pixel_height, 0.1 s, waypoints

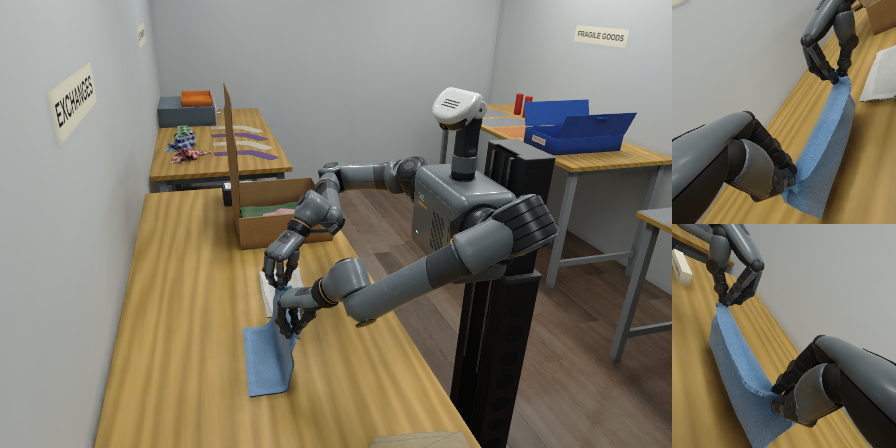R -133 692 1159, -12 98 -15, -63 -20 -75, 2, tips 16 36 124, 24 53 126, 6 55 126, -13 49 122. L -85 693 967, -17 98 8, 90 18 -39, 0, tips 16 -40 123, 23 -47 124, 6 -52 126, -13 -47 121. Base. Camera 860, 1 41 91, 100 -1 0

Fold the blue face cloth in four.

R296293128499500501498t506537481i498477489m500488493r500500499 L312338127501501502500t506468484i498518491m500513493r500500500 B500500500
